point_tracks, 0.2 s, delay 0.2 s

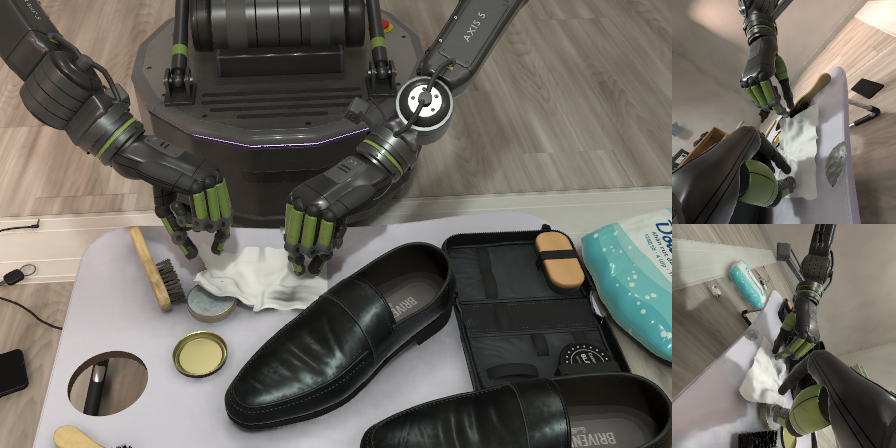R -150 24 820, 16 94 31, 99 -14 -9, 6, tips 15 32 124, 16 61 125, 6 44 74, -10 40 66, -21 39 60. L -32 47 847, -20 93 31, 82 -1 57, 0, tips 15 -37 124, 16 -56 126, 6 -44 75, -10 -40 66, -22 -39 60. Camera 883, 0 -74 -67
0: (178.4, 141.4, 0.783)
1: (191.6, 246.2, 0.821)
2: (213.6, 243.0, 0.819)
3: (0.015, 0.032, 0.124)
4: (0.016, 0.061, 0.125)
5: (0.006, 0.044, 0.074)
6: (-0.010, 0.040, 0.066)
7: (-0.021, 0.039, 0.060)
10: (327.6, 165.2, 0.810)
11: (314.4, 262.9, 0.852)
12: (300.0, 263.7, 0.841)
13: (0.015, -0.037, 0.124)
14: (0.016, -0.056, 0.126)
15: (0.006, -0.044, 0.075)
16: (-0.010, -0.040, 0.066)
17: (-0.022, -0.039, 0.060)

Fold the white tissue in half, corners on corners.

0: (177.7, 133.8, 0.778)
1: (191.1, 239.5, 0.816)
2: (213.2, 236.3, 0.814)
5: (0.006, 0.043, 0.074)
6: (-0.010, 0.040, 0.065)
7: (-0.022, 0.039, 0.060)
10: (328.9, 167.3, 0.812)
11: (318.5, 264.5, 0.857)
12: (299.3, 265.6, 0.841)
13: (0.015, -0.029, 0.126)
15: (0.006, -0.044, 0.074)
16: (-0.011, -0.040, 0.066)
17: (-0.021, -0.039, 0.059)
